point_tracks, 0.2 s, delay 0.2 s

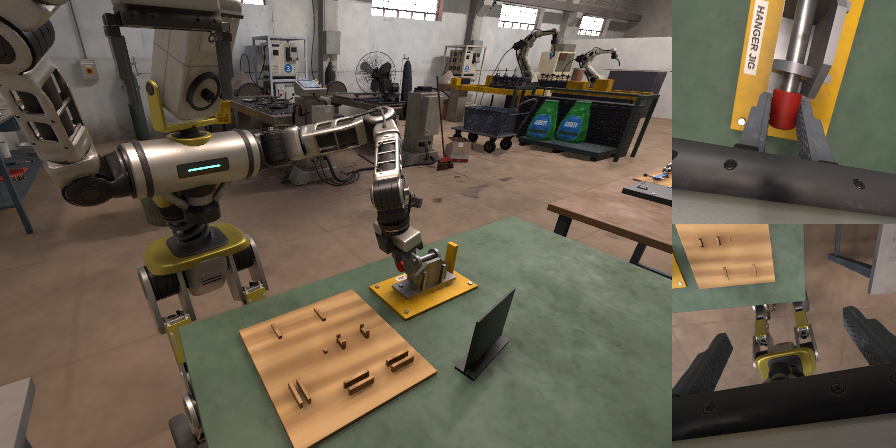R -203 -174 447, -1 90 44, -78 27 -57, 110. L 164 99 813, 28 77 58, 52 39 -76, 25. Base. Camera 534, 2 -90 -44
0: (163.0, -18.6, 0.395)
1: (229.0, 89.3, 0.484)
2: (126.6, 93.7, 0.411)
10: (394.4, 226.2, 0.743)
11: (409.5, 268.9, 0.795)
12: (396.9, 259.9, 0.830)
base: (0.000, 0.000, 0.000)

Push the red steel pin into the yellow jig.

0: (162.8, -18.6, 0.395)
1: (228.9, 89.3, 0.484)
2: (126.4, 93.7, 0.411)
10: (395.6, 225.6, 0.744)
11: (407.1, 265.6, 0.806)
12: (401.5, 261.7, 0.821)
